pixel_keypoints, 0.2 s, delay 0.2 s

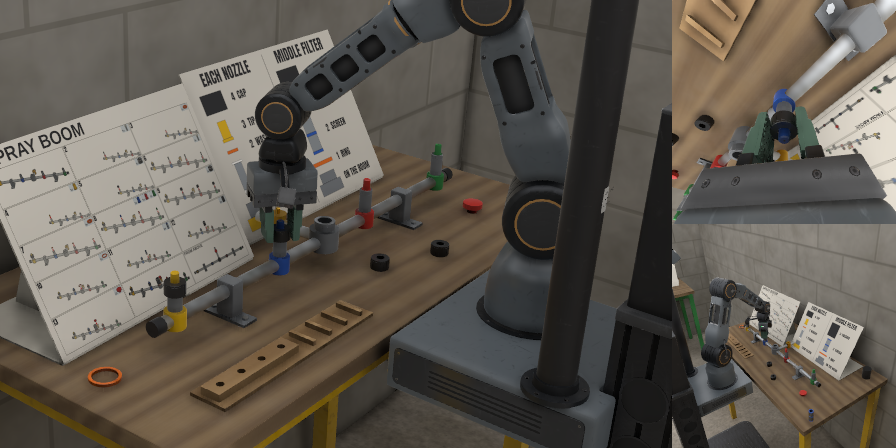R -84 9 1688, -5 91 40, -96 7 -28, 29. Base. Camera 798, 5 -91 -41

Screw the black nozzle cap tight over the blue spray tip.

R446396500448510493439504507 B500500500
